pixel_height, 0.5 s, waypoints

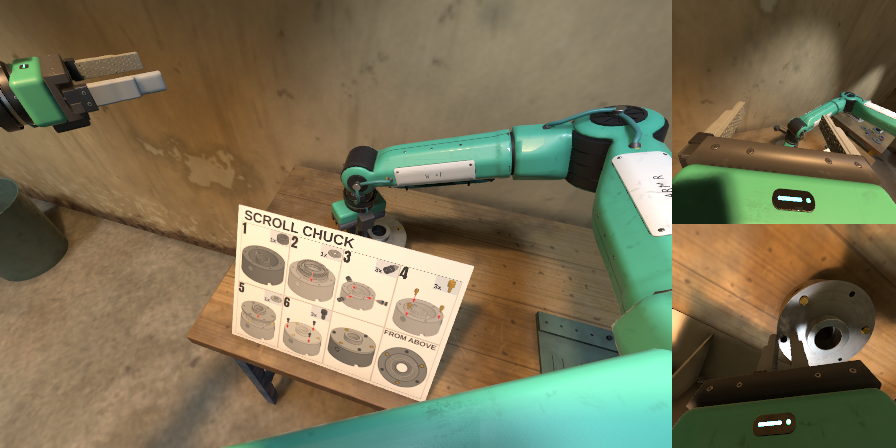R 50 603 467, 0 100 -1, 92 0 40, 17. L -247 181 405, 80 7 60, 60 -14 -79, 110. Base. Camera 688, 0 76 64, 100 0 0

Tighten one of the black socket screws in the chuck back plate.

R355236085500366500500 L140070508500500500500 B500500500
